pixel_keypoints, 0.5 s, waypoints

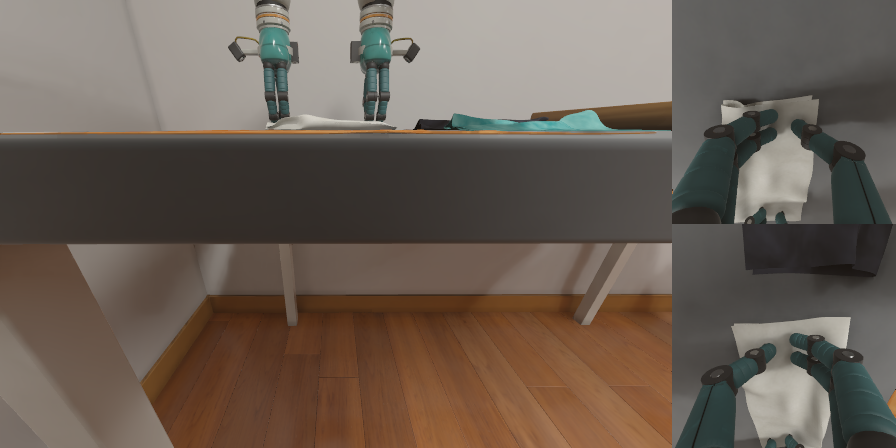R 74 -215 468, 1 92 39, 8 39 -92, 15, tips 0 -17 146, 12 14 146, -12 14 146. L -112 -215 467, 1 92 39, -8 -39 92, 14, tips 0 16 146, 12 -15 146, -12 -15 147. Base. Head 0 23. Camera 2, 0 -92 -39

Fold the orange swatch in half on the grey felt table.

R539200463531316519541309406t500474500i500528500m500528500 L437200463447316520440307405t500527500i500472500m500473500 B500500500
